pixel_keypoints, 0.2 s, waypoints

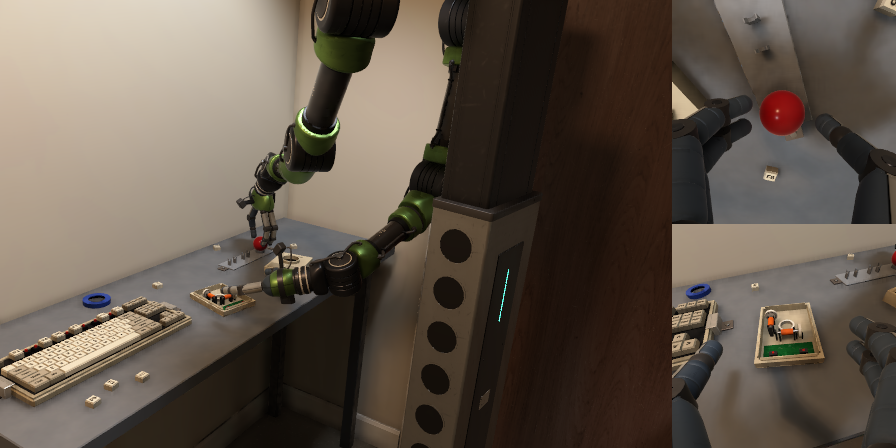R -195 134 1296, -73 8 67, 66 -17 73, 111, tips 0 -65 145, 12 64 147, -12 64 147. L -225 39 1700, -8 95 30, -62 -28 73, 56, tips 0 37 146, 12 -35 147, -12 -36 147. Base. Camera 1417, 8 -95 -30

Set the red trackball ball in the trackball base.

R449586500390599498436576502t500500500i500500500m500500500 L426465502416516504431529500t500501500i500500500m500500500 B500500500
